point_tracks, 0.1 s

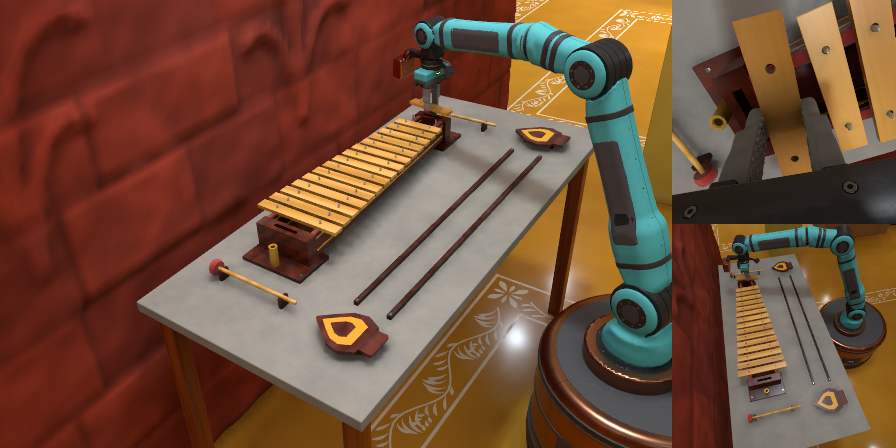R 292 -367 2096, 6 83 56, -71 43 -56, 29. Base. Camera 1800, -5 -83 -56
0: (430.8, 66.0, 2.028)
1: (435.0, 100.7, 2.109)
2: (425.0, 106.0, 2.082)
base: (0.000, 0.000, 0.000)

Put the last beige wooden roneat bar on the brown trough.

0: (425.0, 71.0, 2.042)
1: (426.1, 106.7, 2.116)
2: (422.7, 109.1, 2.103)
